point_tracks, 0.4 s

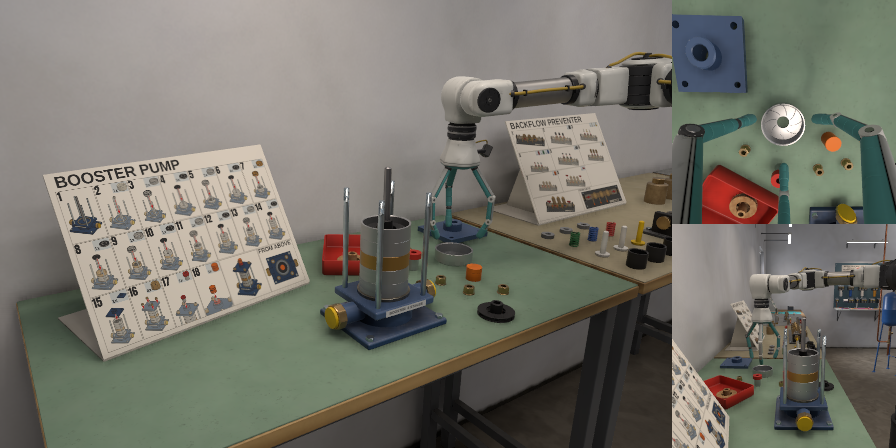R 264 13 1219, 0 95 30, 5 30 -95, 95, tips 0 -54 199, 47 27 199, -46 27 199. Camera 458, 1 -95 -31
0: (457.6, 176.0, 1.183)
1: (447.5, 221.2, 1.274)
2: (460.8, 237.3, 1.164)
3: (0.000, -0.054, 0.199)
4: (0.047, 0.027, 0.199)
5: (-0.046, 0.027, 0.199)

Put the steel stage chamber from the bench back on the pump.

0: (457.5, 186.1, 1.193)
1: (447.4, 230.1, 1.284)
2: (460.6, 247.1, 1.174)
